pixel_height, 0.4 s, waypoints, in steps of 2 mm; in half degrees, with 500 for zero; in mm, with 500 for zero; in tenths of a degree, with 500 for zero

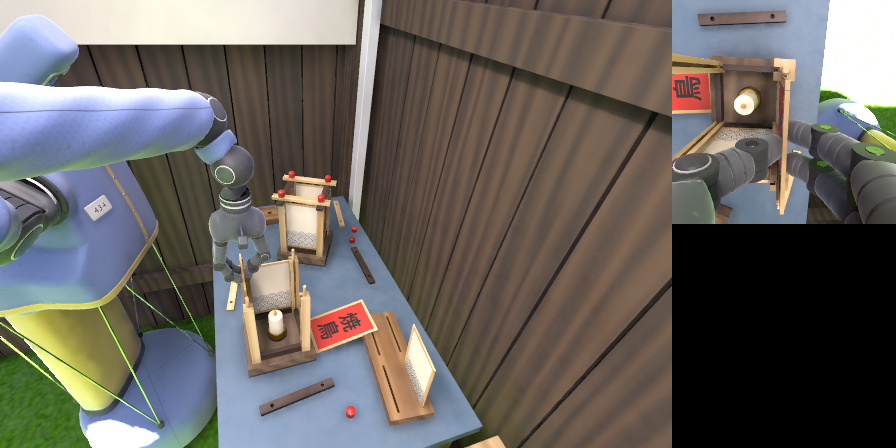R -188 553 549, -5 100 -2, -95 -5 -29, 0, tips 0 -11 176, 15 10 178, -15 10 178. Base. Camera 1626, 3 60 80, 100 -5 0

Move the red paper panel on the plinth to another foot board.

R233216612500500500500t500512495i500490496m500492497 B500500500
